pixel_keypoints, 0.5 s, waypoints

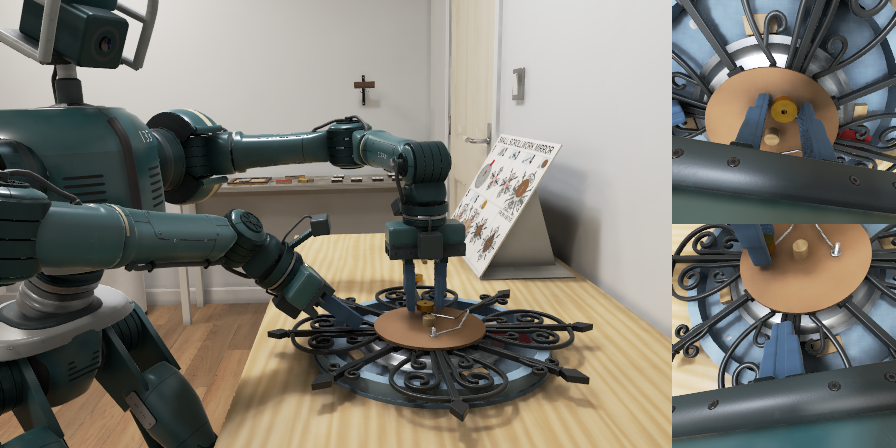R 24 137 811, 74 57 35, 30 19 -94, 0. L 134 116 849, 4 98 21, 100 -5 6, 32. Base. Camera 1148, -3 -98 -20

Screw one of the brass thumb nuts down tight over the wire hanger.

R452579501513642500518649500 L587498499594613498580614500 B500500500
